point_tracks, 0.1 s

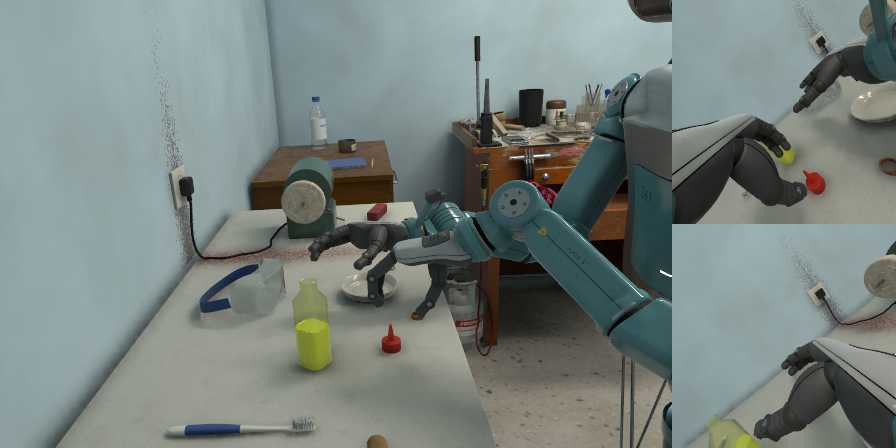R 2 55 903, -61 43 -66, -78 -19 60, 80, tips 15 -1 125, 21 94 126, 4 94 125. L 98 118 812, -26 88 41, 96 29 -2, 50, tips 15 -14 124, 24 -79 125, 6 -79 125. Camera 453, -7 -95 -31
0: (376.7, 224.7, 0.983)
1: (360.4, 262.7, 0.874)
2: (313.8, 248.9, 0.933)
3: (0.015, -0.001, 0.125)
4: (0.021, 0.094, 0.126)
5: (0.004, 0.094, 0.125)
10: (426.0, 231.9, 0.763)
11: (422.1, 308.1, 0.811)
12: (377.7, 294.5, 0.812)
13: (0.015, -0.014, 0.124)
14: (0.024, -0.079, 0.125)
15: (0.006, -0.079, 0.125)

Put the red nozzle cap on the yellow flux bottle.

0: (377.1, 228.9, 0.982)
1: (359.2, 266.9, 0.873)
2: (313.4, 253.3, 0.935)
10: (426.2, 234.7, 0.768)
11: (422.4, 311.5, 0.813)
12: (377.8, 297.6, 0.814)
